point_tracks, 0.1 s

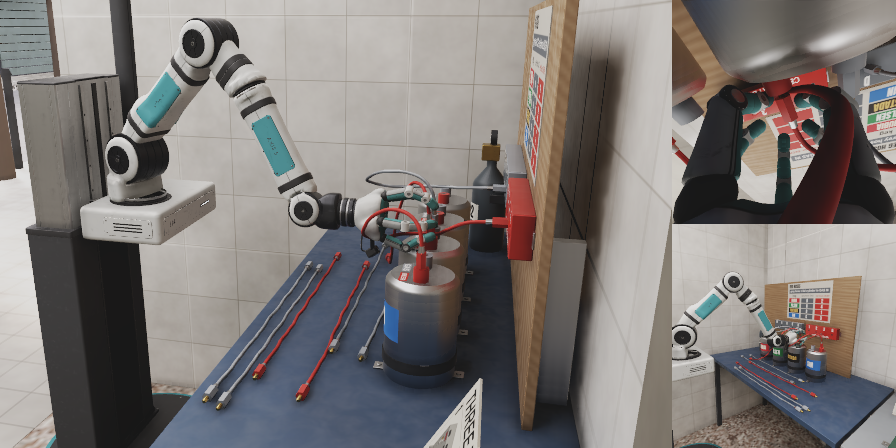R 187 -10 1291, 97 8 -21, 9 -100 -1, 50, tips 0 -33 147, 31 -10 147, 19 26 147, -20 27 147, -31 -10 146. Base. Camera 635, 0 -96 -29
0: (369.4, 213.1, 1.316)
1: (427.1, 235.4, 1.291)
2: (430.2, 200.5, 1.291)
3: (0.000, -0.033, 0.147)
4: (0.031, -0.010, 0.147)
5: (0.019, 0.026, 0.147)
6: (-0.020, 0.027, 0.147)
7: (-0.031, -0.010, 0.146)
base: (0.000, 0.000, 0.000)

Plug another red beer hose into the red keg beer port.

0: (369.9, 211.1, 1.316)
1: (427.4, 233.8, 1.291)
2: (430.8, 199.5, 1.292)
3: (0.000, -0.031, 0.146)
4: (0.031, -0.011, 0.147)
5: (0.019, 0.027, 0.147)
7: (-0.032, -0.011, 0.147)
base: (0.000, 0.000, -0.001)
